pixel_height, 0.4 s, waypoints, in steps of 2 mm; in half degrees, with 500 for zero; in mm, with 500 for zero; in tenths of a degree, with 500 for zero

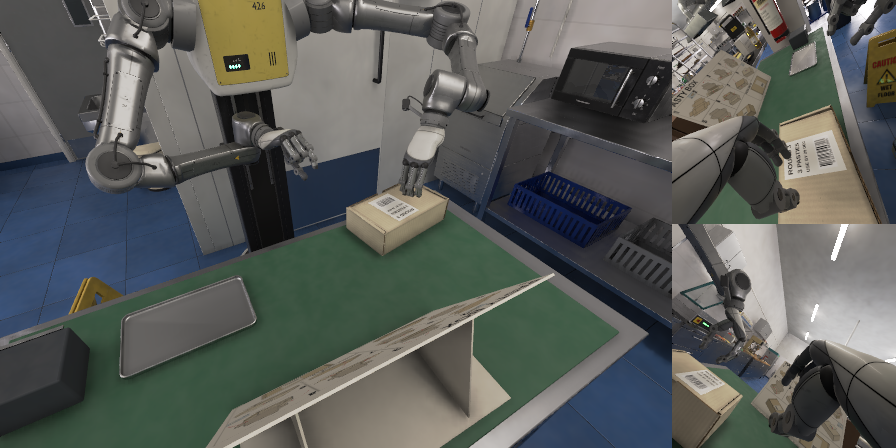R -76 372 696, 55 67 -50, 49 -74 -45, 26, tips 14 22 134, 16 80 135, 7 47 80, -11 43 71. L 192 418 691, 7 99 9, 50 -11 86, 42, tips 14 -21 134, 25 -80 136, 6 -79 135, -11 -80 131. Base. Camera 1420, -1 62 78, 100 2 0

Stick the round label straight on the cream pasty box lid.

R308168524500500500499t500500500i499500500m500501500r500500500 L423158515487490508501t500500500i500500500m500499500r500499500 B500500500
